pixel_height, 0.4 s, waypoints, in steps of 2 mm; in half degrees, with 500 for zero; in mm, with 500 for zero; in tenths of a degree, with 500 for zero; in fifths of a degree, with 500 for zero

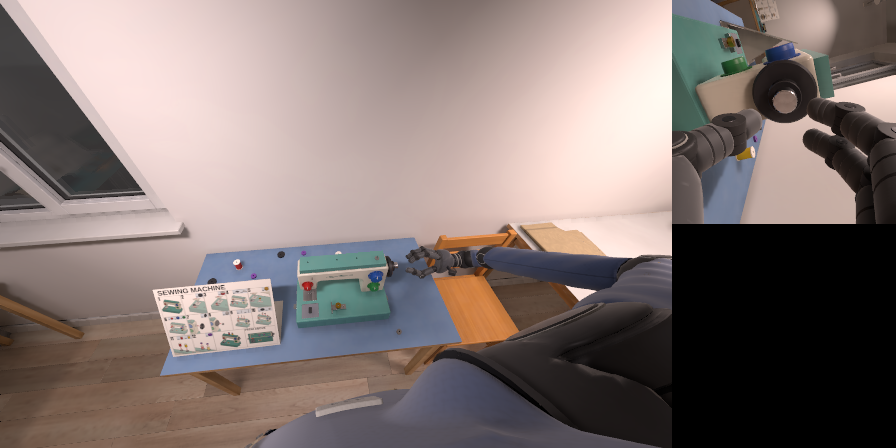R 320 807 556, -100 1 -10, -4 -95 31, 37, tips 0 -31 177, 15 29 178, -15 29 178. Base. Head -20 45. Camera 1745, 0 71 70, 100 1 0

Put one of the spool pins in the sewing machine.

R412260476500500500489t500507500i500495500m500495500 B500500500 E503499
